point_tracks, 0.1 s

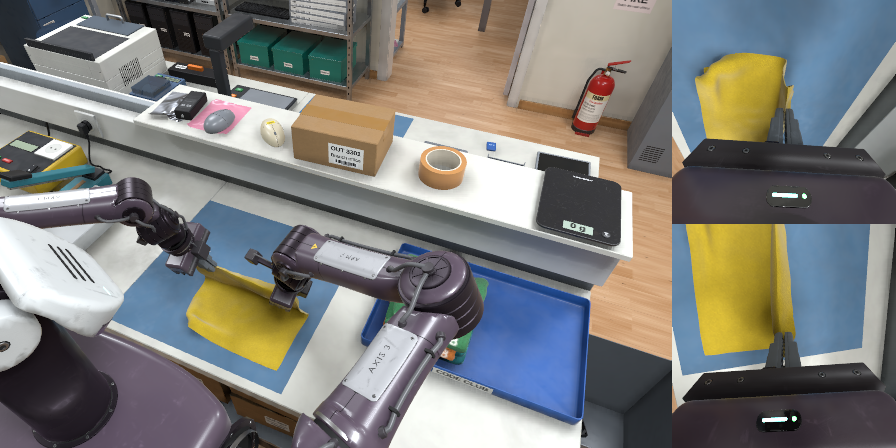R -112 156 1057, -16 36 92, 34 -85 39, 2. L -303 100 1113, 29 47 83, 25 -88 41, 2. Base. Camera 975, -1 -70 -72
0: (289.6, 278.1, 0.946)
1: (284.2, 295.6, 1.052)
2: (287.9, 286.8, 1.061)
10: (181.2, 242.8, 1.013)
11: (210.9, 260.4, 1.117)
12: (207.6, 268.9, 1.108)
base: (0.000, 0.000, 0.000)

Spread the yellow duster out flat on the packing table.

0: (281.9, 292.9, 0.927)
1: (278.3, 307.3, 1.035)
2: (282.5, 297.0, 1.044)
10: (173.5, 255.3, 0.995)
11: (205.0, 269.9, 1.101)
12: (202.2, 277.8, 1.093)
